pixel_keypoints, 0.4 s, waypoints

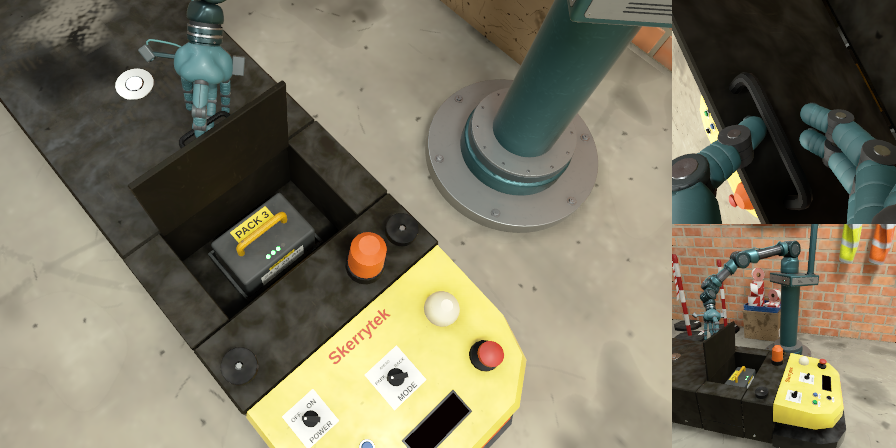R -244 -178 983, -14 90 41, -11 -42 90, 24, tips 0 -23 144, 35 102 129, 12 20 147, -12 20 147, -35 102 129. Camera 1350, 3 -39 -92

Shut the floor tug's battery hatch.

R369255496366359503367352490t500508500i500500500m500493500r500493500l500500500
